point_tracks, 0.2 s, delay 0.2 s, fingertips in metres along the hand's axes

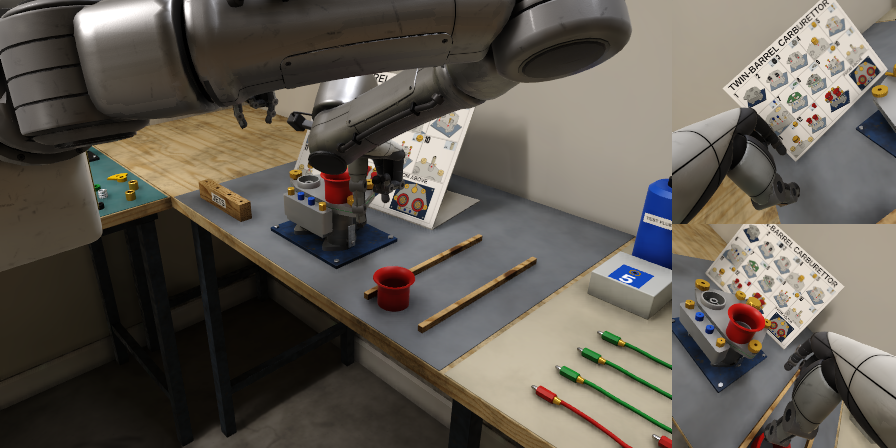R 60 -30 936, 3 89 45, 52 -40 76, 55, tips 11 2 134, 17 99 136, 7 47 80, -11 44 71. L -176 -231 1261, 2 90 44, -82 27 -50, 27, tips 14 -20 134, 16 -81 135, 7 -47 80, -11 -44 71. Base. Camera 537, -2 -89 -45
0: (372.0, 134.5, 0.882)
1: (360.8, 213.4, 0.908)
2: (382.0, 196.4, 0.964)
3 thumb: (0.011, 0.002, 0.134)
4 index: (0.017, 0.099, 0.136)
5 middle: (0.007, 0.047, 0.080)
6 ring: (-0.011, 0.044, 0.071)
10: (250.7, 63.4, 1.208)
11: (245.8, 120.6, 1.249)
12: (264.8, 116.8, 1.273)
13 thumb: (0.014, -0.020, 0.134)
14 index: (0.016, -0.081, 0.135)
15 middle: (0.007, -0.047, 0.080)
16 ring: (-0.011, -0.044, 0.071)
base: (0.000, 0.000, 0.000)

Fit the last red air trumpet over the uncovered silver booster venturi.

0: (392.2, 182.5, 0.854)
1: (383.7, 263.4, 0.877)
2: (396.7, 241.6, 0.939)
3 thumb: (0.010, 0.002, 0.134)
4 index: (0.016, 0.099, 0.136)
10: (250.9, 63.4, 1.207)
11: (245.9, 120.6, 1.248)
12: (265.1, 116.8, 1.272)
13 thumb: (0.013, -0.020, 0.134)
14 index: (0.016, -0.080, 0.135)
